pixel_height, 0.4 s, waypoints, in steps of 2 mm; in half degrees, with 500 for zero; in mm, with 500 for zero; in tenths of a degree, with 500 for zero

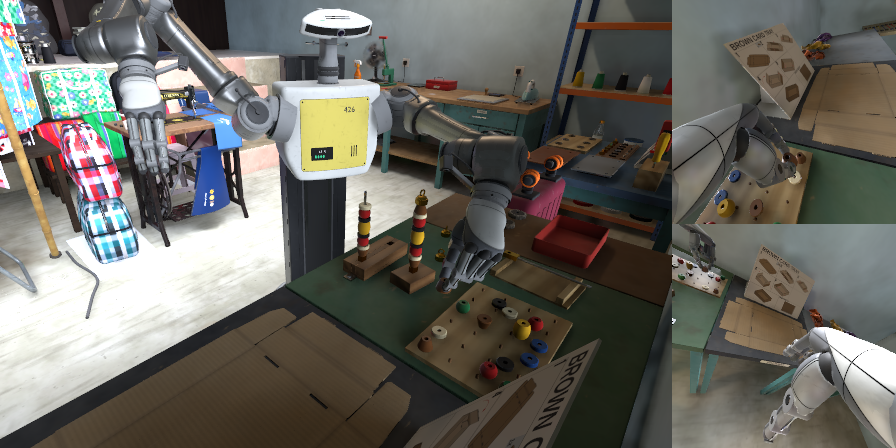R -339 227 741, 0 100 0, 34 0 -94, 104, tips 9 -10 133, 25 112 135, 7 113 135, -11 113 131. L 196 383 561, -36 93 2, 6 0 100, 6, tips 16 -35 134, 17 -65 135, 7 -48 68, -11 -46 60. Base. Camera 1305, 1 44 90, 100 -1 0

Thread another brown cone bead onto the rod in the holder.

R159156539500500500500 L405234491501513500494t502484495i502516495m500501501r500500500 B500500500
